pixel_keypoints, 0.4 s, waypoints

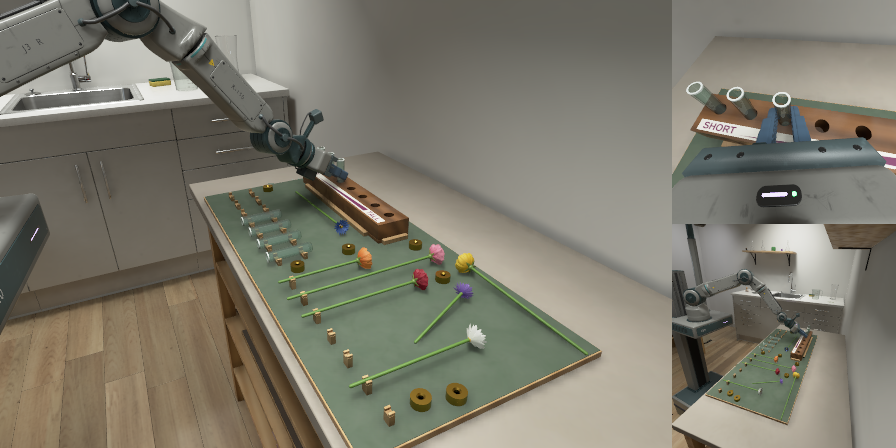R 7 -124 1107, 64 26 73, 65 32 -69, 19. Base. Camera 1273, -2 -90 -44

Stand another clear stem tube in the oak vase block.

R469396499495420505509428494
